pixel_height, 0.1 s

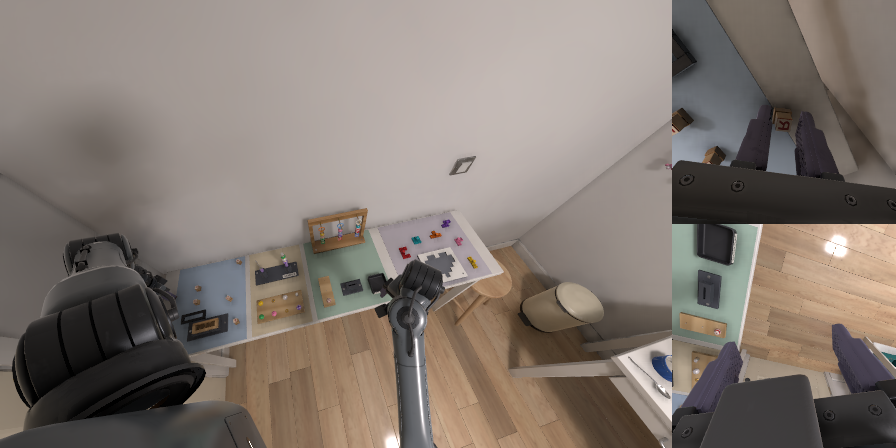R 180 664 175, 0 100 0, 66 0 -75, 94. L -693 928 288, 0 100 1, -91 -1 41, 27. Base. Camera 964, 0 82 57, 100 0 0

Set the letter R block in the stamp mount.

R397305300 L168295027500500500500 B500500500
